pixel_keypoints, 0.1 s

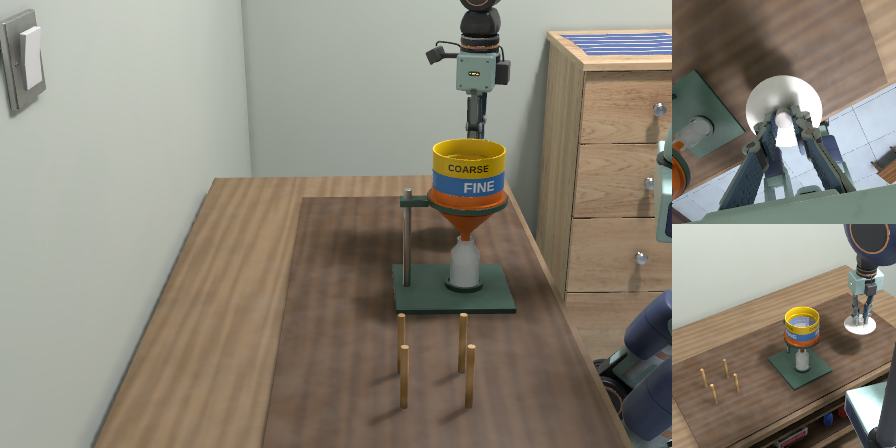R 242 -121 1524, 2 92 38, 30 -37 88, 22. Base. Camera 637, -2 -92 -38

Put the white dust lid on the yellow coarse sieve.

R640258470635367473639358469
